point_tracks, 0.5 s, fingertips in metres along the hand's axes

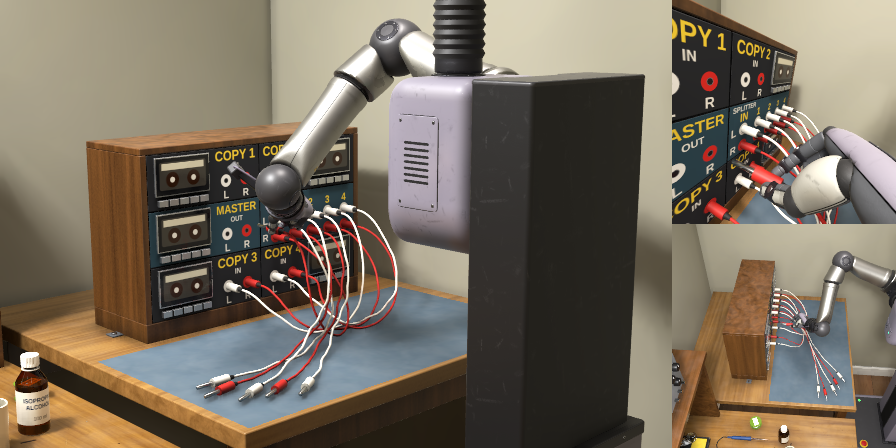R -100 7 1783, -39 60 70, 67 -33 66, 2, tips 14 29 104, 13 49 105, 5 38 53, -9 36 47. Base. Camera 1334, 0 -98 -19
0: (302.4, 183.5, 1.699)
1: (272.5, 229.1, 1.775)
2: (281.6, 224.8, 1.790)
3 thumb: (0.014, 0.029, 0.104)
4 index: (0.013, 0.049, 0.105)
5 middle: (0.005, 0.038, 0.053)
6 ring: (-0.009, 0.036, 0.047)
base: (0.000, 0.000, 0.000)

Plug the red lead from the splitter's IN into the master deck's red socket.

0: (290.3, 191.3, 1.734)
1: (264.2, 235.0, 1.814)
2: (272.6, 231.1, 1.827)
3 thumb: (0.016, 0.041, 0.100)
4 index: (0.015, 0.037, 0.101)
5 middle: (0.005, 0.038, 0.052)
